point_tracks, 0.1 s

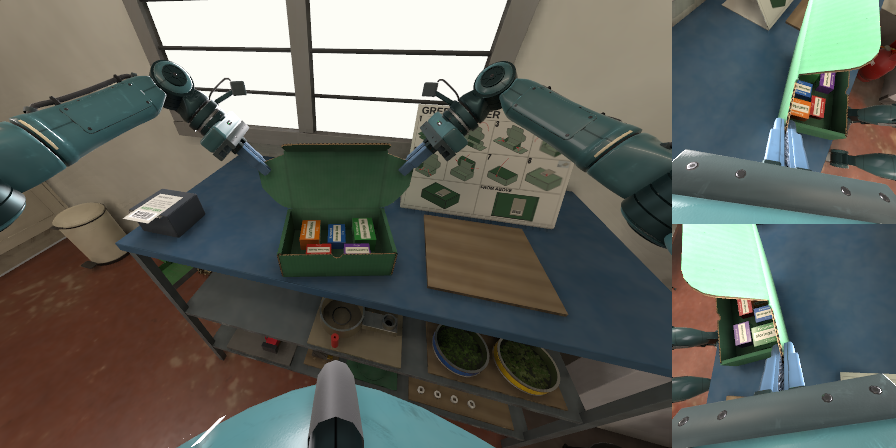R 157 -128 522, -63 57 52, 4 -65 76, 3. L -160 -126 516, 64 56 52, 5 64 -76, 2. Base. Head 0 40. Camera 1248, 0 -76 -64
0: (451.3, 125.0, 0.460)
1: (404.9, 169.3, 0.514)
2: (403.0, 164.6, 0.531)
10: (215.1, 124.7, 0.454)
11: (262.9, 169.1, 0.508)
12: (264.7, 164.5, 0.525)
base: (0.000, 0.000, 0.000)
head: (-0.001, 0.700)

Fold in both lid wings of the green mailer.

0: (454.8, 130.0, 0.438)
1: (404.0, 171.3, 0.506)
2: (404.4, 167.2, 0.521)
10: (212.0, 129.3, 0.432)
11: (263.9, 171.1, 0.500)
12: (263.5, 167.1, 0.515)
